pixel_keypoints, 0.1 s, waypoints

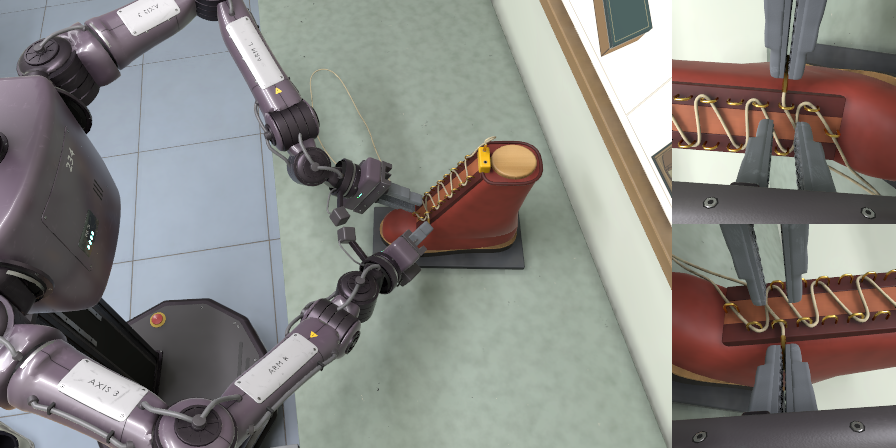R 159 12 1100, 61 -51 60, 42 -44 -79, 2. L 141 -40 1121, 90 29 31, -42 44 80, 16. Base. Camera 1103, -8 -51 -86

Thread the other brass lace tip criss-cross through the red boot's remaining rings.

R548576488583522487588516490 L517430505569473500579459500 B500500500
